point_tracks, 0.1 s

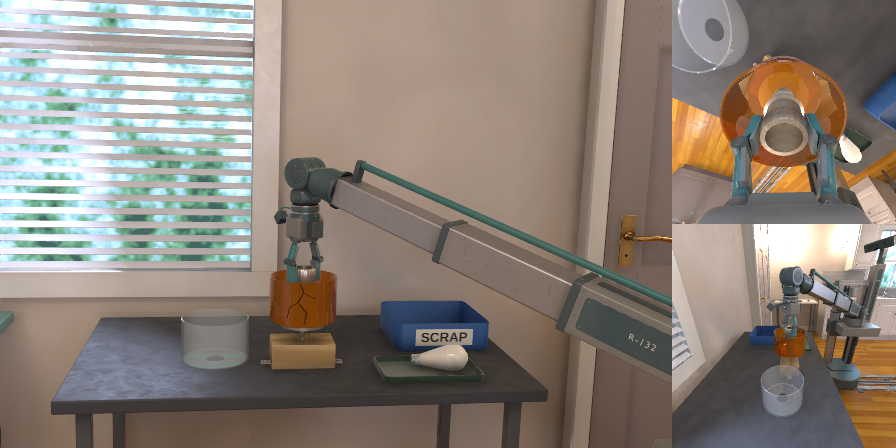R -72 115 1687, -3 99 15, 76 -8 65, 52. Base. Camera 561, 3 -99 -15
0: (303.7, 221.2, 1.669)
1: (289.7, 276.7, 1.664)
2: (315.3, 272.8, 1.711)
base: (0.000, 0.000, 0.000)

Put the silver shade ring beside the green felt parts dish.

0: (308.9, 198.3, 1.658)
1: (295.1, 253.5, 1.658)
2: (317.6, 250.9, 1.698)
